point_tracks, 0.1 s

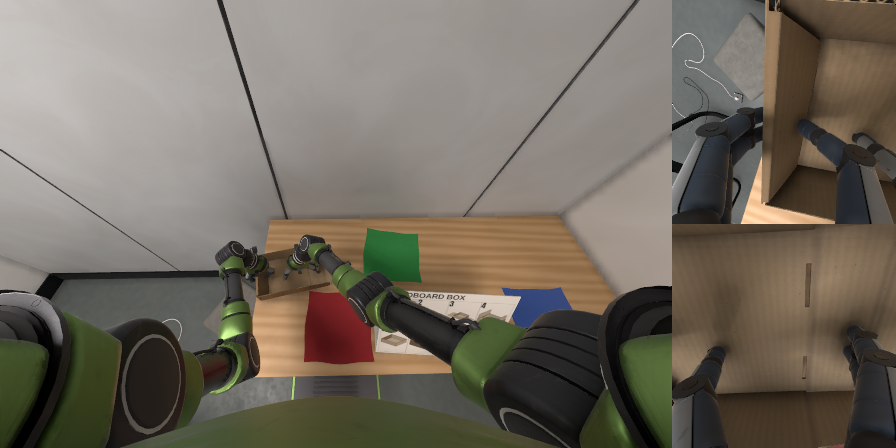R -153 221 1001, 1 56 83, 96 -23 15, 126, tips 0 -75 145, 12 74 147, -12 74 146. L -325 229 968, -14 58 80, 96 -11 24, 26, tips 0 23 144, 12 -20 146, -12 -20 146. Base. Camera 967, 0 -56 -83
0: (296.7, 261.1, 0.902)
1: (284.5, 276.7, 0.990)
2: (316.7, 268.1, 1.012)
3: (0.000, -0.075, 0.145)
4: (0.012, 0.074, 0.147)
5: (-0.012, 0.074, 0.146)
10: (255.8, 263.8, 0.872)
11: (265.4, 275.0, 0.974)
12: (254.3, 276.8, 0.962)
13: (0.000, 0.023, 0.144)
14: (0.012, -0.020, 0.146)
15: (-0.012, -0.020, 0.146)
base: (0.000, 0.000, 0.000)

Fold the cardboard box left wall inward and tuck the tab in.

0: (298.0, 263.1, 0.910)
1: (286.8, 278.4, 0.999)
2: (316.8, 270.3, 1.019)
3: (0.000, -0.070, 0.148)
4: (0.012, 0.068, 0.149)
5: (-0.012, 0.067, 0.149)
10: (256.1, 263.7, 0.874)
11: (263.5, 275.3, 0.973)
12: (256.8, 276.4, 0.967)
13: (0.000, 0.014, 0.142)
14: (0.012, -0.010, 0.143)
15: (-0.012, -0.010, 0.143)
